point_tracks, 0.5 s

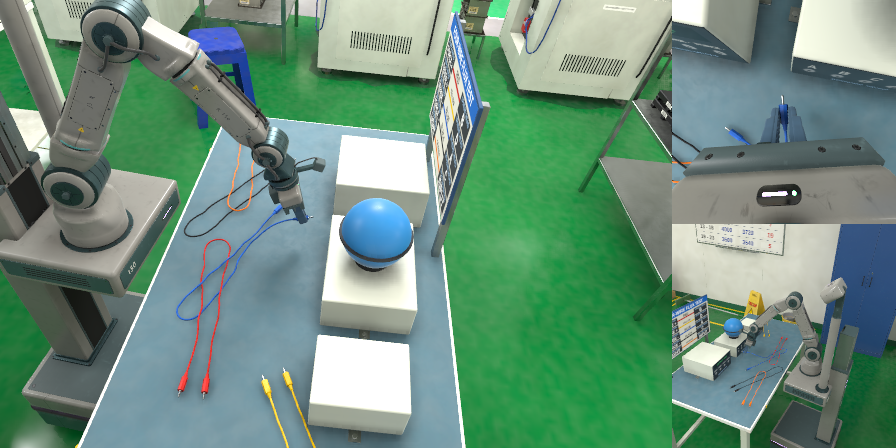R -85 -20 1176, 24 63 73, 20 71 -68, 11. Base. Camera 904, 7 -70 -71
0: (285.0, 180.9, 1.088)
1: (299.7, 210.5, 1.187)
2: (301.5, 219.4, 1.166)
base: (0.000, 0.000, 0.000)

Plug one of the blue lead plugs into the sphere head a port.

0: (296.3, 193.9, 1.097)
1: (311.6, 226.9, 1.184)
2: (310.7, 232.7, 1.170)
